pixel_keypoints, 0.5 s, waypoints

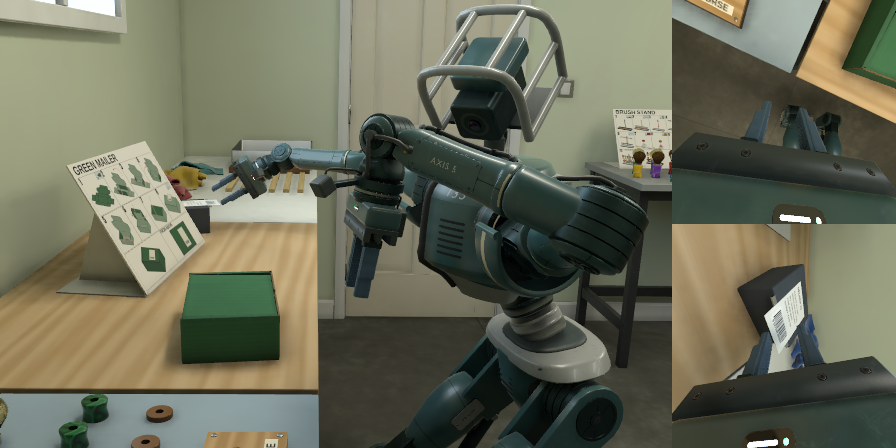R -326 -84 1949, -87 50 6, -48 -79 -37, 36. L 31 84 974, -19 96 19, -22 -23 95, 36. Base. Camera 481, 2 -97 -23

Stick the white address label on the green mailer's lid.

R415426500 L538464500 B500500499
